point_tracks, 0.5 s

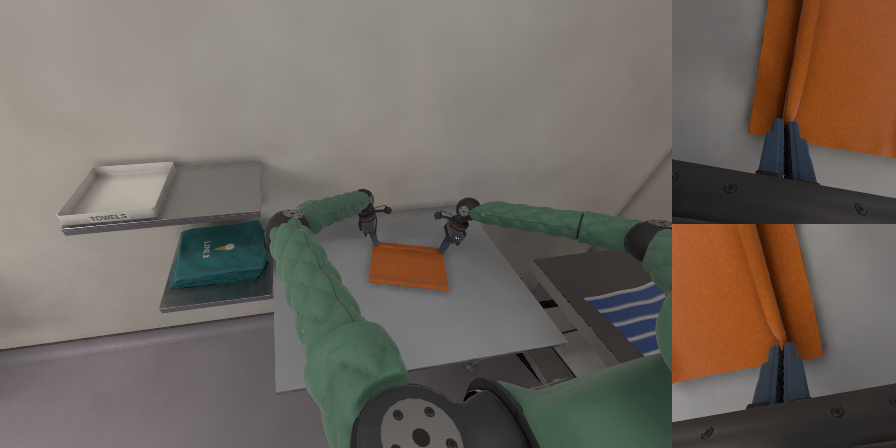R 437 106 1278, -29 78 56, 17 -53 83, 3. L 167 77 1303, 30 82 49, -17 55 -82, 4. Base. Camera 966, 2 -74 -67
0: (455.5, 226.2, 1.211)
1: (441.2, 250.3, 1.268)
2: (440.5, 246.9, 1.287)
10: (367.5, 217.7, 1.245)
11: (374.5, 243.0, 1.294)
12: (374.8, 239.6, 1.313)
base: (0.000, 0.000, 0.000)

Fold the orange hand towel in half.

0: (455.0, 226.4, 1.219)
1: (441.0, 250.2, 1.277)
2: (440.3, 246.8, 1.297)
10: (367.2, 217.7, 1.254)
11: (374.0, 242.6, 1.304)
12: (374.4, 239.4, 1.323)
